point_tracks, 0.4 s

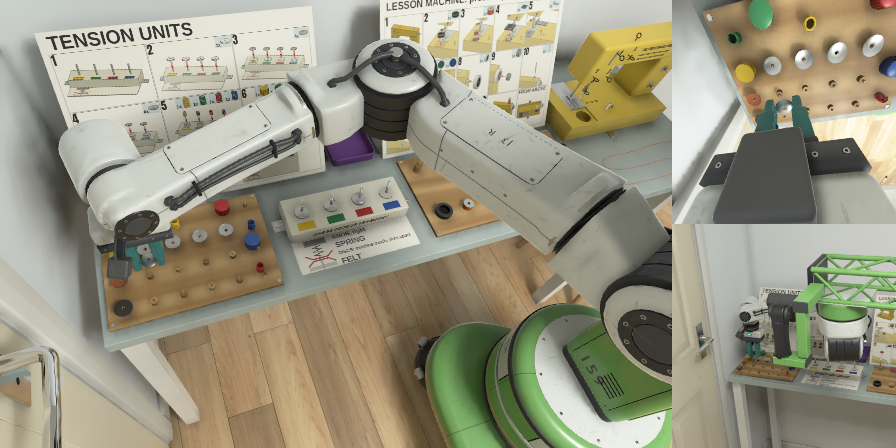R -289 51 698, -12 54 83, 93 -23 29, 24. Base. Camera 704, 12 -54 -83
0: (126.6, 212.1, 0.599)
1: (131.5, 259.7, 0.692)
2: (161.7, 252.5, 0.705)
base: (0.000, 0.000, 0.000)

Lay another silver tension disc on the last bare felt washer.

0: (186.3, 183.8, 0.606)
1: (185.4, 234.4, 0.700)
2: (210.6, 228.6, 0.711)
